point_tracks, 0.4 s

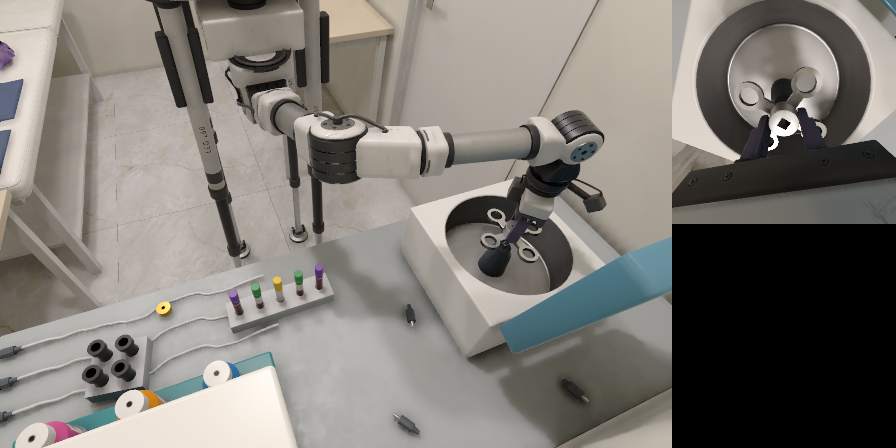R 359 9 755, -4 64 77, -41 69 -59, 37. Base. Camera 775, 3 -64 -77
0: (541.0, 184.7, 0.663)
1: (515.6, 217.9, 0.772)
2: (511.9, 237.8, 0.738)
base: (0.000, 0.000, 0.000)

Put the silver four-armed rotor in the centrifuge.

0: (535.0, 194.4, 0.680)
1: (510.8, 227.0, 0.787)
2: (507.7, 243.3, 0.759)
